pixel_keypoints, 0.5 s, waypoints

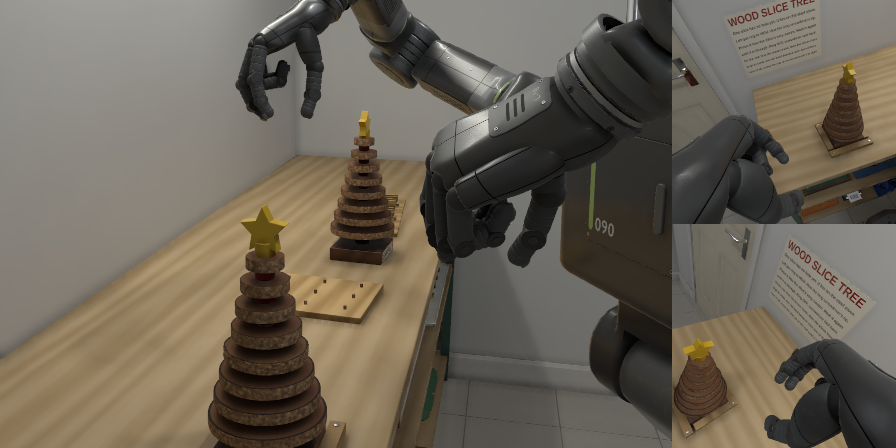R -61 -143 929, 6 100 3, -95 7 -31, 36, tips 15 21 124, 24 73 125, 7 73 125, -10 40 66, -22 39 60. L 103 16 528, 6 77 64, 99 5 -15, 20, tips 15 -22 124, 15 -71 126, 7 -43 74, -10 -40 66, -22 -39 60. Base. Camera 432, 1 -96 -27

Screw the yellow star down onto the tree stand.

R445177506474322505427323505t499500500m501501500r500500500l501500500 L659309499 B500500500
